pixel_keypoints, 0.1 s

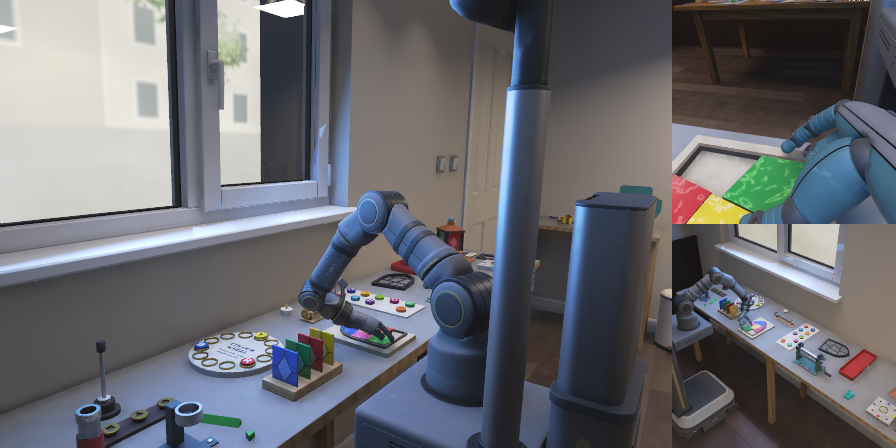R 116 291 1256, 47 59 65, 74 14 -66, 41, tips 12 2 104, 12 74 105, 6 37 53. Base. Camera 524, 2 -99 -16

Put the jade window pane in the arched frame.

R525616500537646499554654503t500503500i500499500m500499509 B500500500
